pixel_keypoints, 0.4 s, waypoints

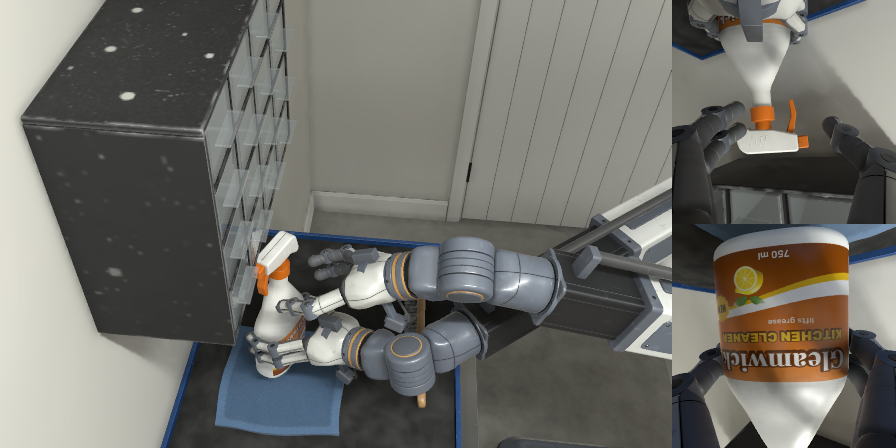R -92 154 1122, -79 -16 59, -56 58 -60, 92, tips 0 -57 145, 12 55 147, -12 50 146. L -43 85 977, -80 13 59, -46 50 -73, 75, tips 0 47 145, 12 -45 146, -12 -45 146. Camera 1978, 1 -72 -70

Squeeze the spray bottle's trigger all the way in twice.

R499679492457620489419682496t500531498i500475499m500476498 L540580503449618499485562504t500500500i500500500m500500500
